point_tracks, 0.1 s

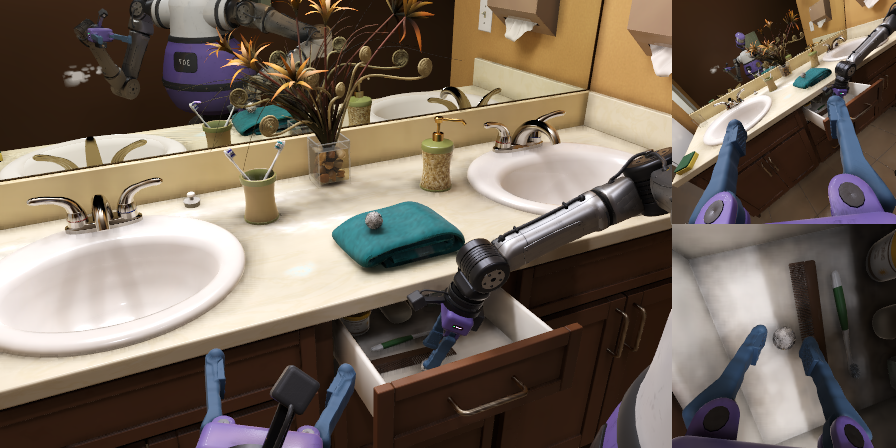R 179 235 1087, -31 80 52, 12 -51 85, 43. L -50 134 520, 5 -38 92, 99 11 -1, 100. Camera 1391, -3 -89 -45
0: (459.2, 303.4, 1.024)
1: (432.4, 362.8, 1.060)
2: (431.8, 339.1, 1.113)
10: (254.2, 482.4, 0.409)
11: (346.3, 383.1, 0.519)
12: (210.9, 367.3, 0.520)

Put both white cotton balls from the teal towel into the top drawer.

0: (462.8, 281.4, 0.996)
1: (435.1, 343.2, 1.032)
2: (434.4, 319.9, 1.085)
10: (254.1, 482.6, 0.409)
11: (346.2, 383.3, 0.519)
12: (210.8, 367.5, 0.520)
